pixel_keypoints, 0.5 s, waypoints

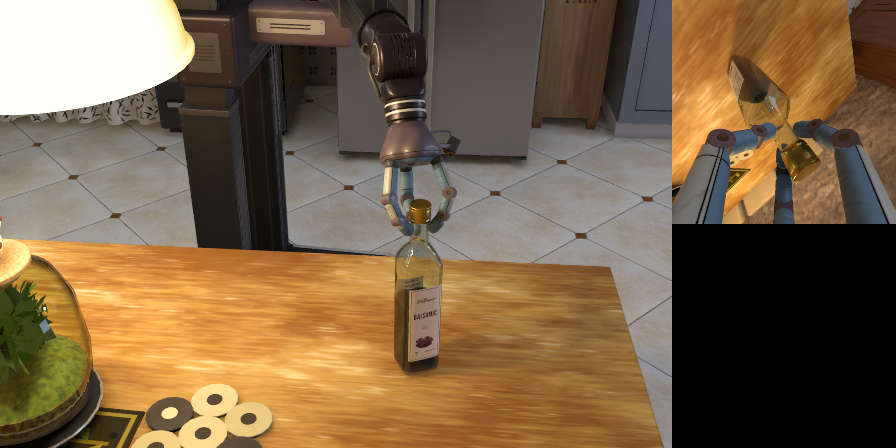R 119 2 1166, 11 99 -3, 13 -5 -99, 23, tips 0 -19 145, 18 10 145, -17 9 145. Camera 867, -2 -85 -52

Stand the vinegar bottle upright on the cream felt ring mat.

R573356488579481482584479494t500516492i479489488m521489488
